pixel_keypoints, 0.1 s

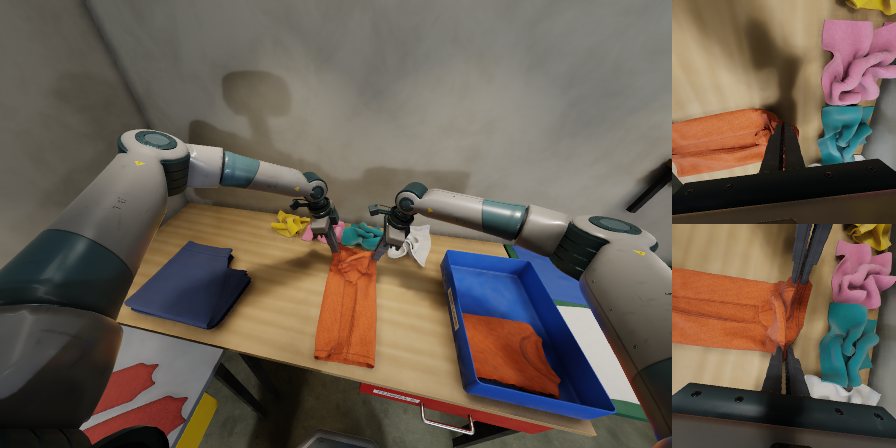R 139 106 767, -23 67 71, 17 -69 71, 7. L -4 84 791, 24 72 64, 16 -69 71, 4. Base. Camera 675, 0 -76 -65

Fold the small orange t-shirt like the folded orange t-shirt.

R555510446540549453540540454 L487496449498531451496536460 B500500500
